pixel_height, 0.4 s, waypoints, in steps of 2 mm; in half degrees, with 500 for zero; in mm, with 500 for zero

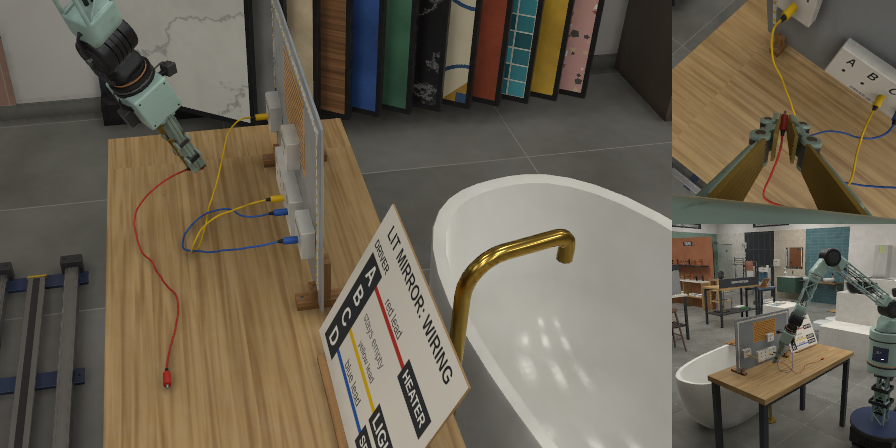R -298 1043 1594, 35 91 25, 64 -3 -77, 12. Camera 1951, 0 61 80, 100 -1 0

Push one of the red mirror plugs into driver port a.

R237165449512553482488
